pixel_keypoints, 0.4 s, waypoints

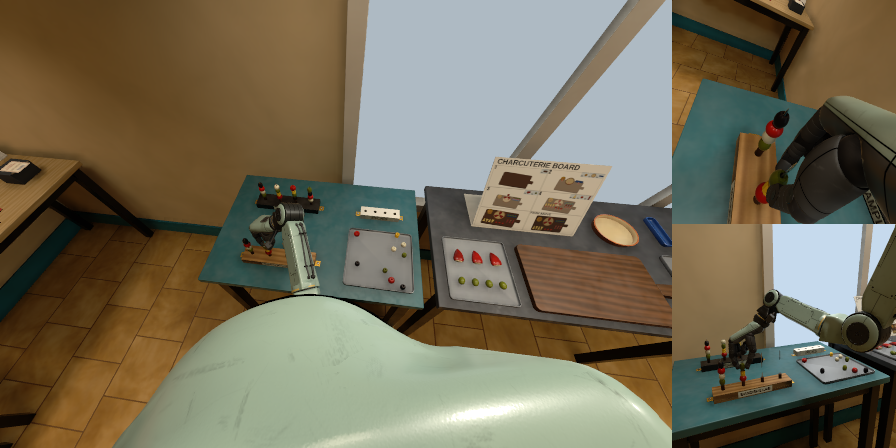R -271 80 928, -7 66 75, -85 -44 30, 4, tips 19 40 148, 21 73 150, 8 54 76, -13 52 68. Base. Camera 927, 0 -56 -83

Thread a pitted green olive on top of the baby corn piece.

R424499501431531503428528499t500499500i500501500m500500500r500500500 B500500500
